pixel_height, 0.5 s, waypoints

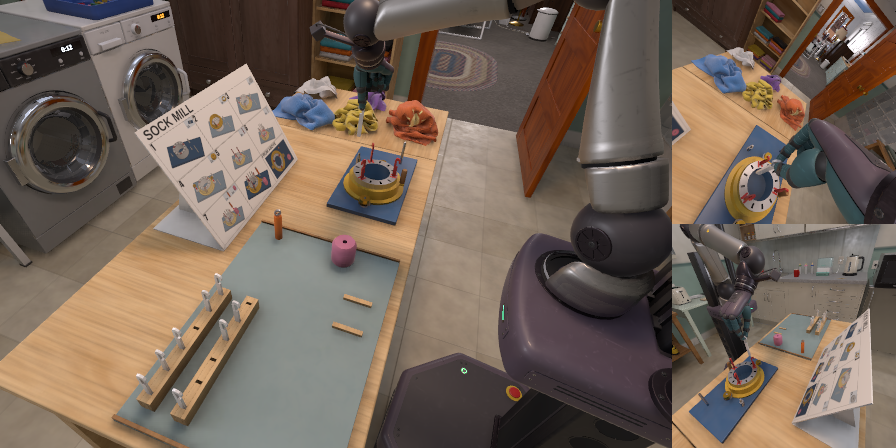R 91 367 834, 1 100 5, 34 -5 94, 0, tips 15 40 124, 17 54 126, 7 45 63, -10 43 56, -22 41 51. Base. Camera 624, 5 67 74, 100 -7 0

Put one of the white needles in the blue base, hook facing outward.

R361133168500509500500t501509497i501491497m500500500r500500500l501499500 B500500500
